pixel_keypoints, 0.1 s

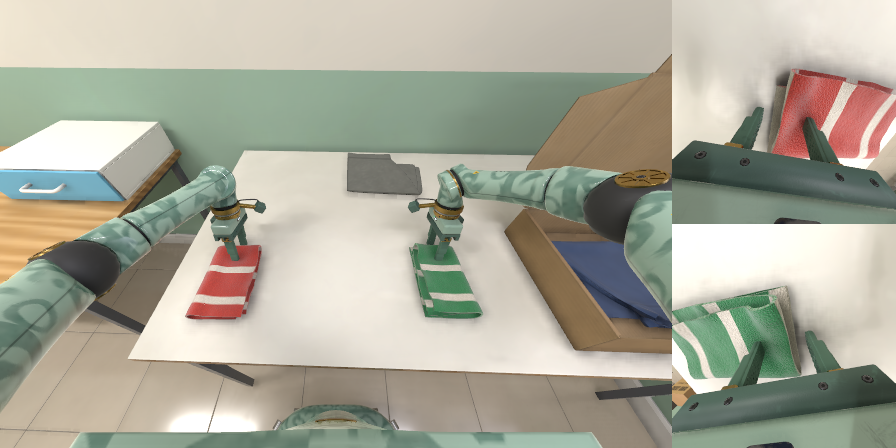R 292 72 662, 1 82 57, 0 -57 82, 58. L -285 74 660, 0 82 57, -2 57 -82, 56. Base. Head 0 49. Camera 566, 0 -66 -75

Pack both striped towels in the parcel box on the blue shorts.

R607485505601547507592525497 L393485506399548508408526498 B500500500
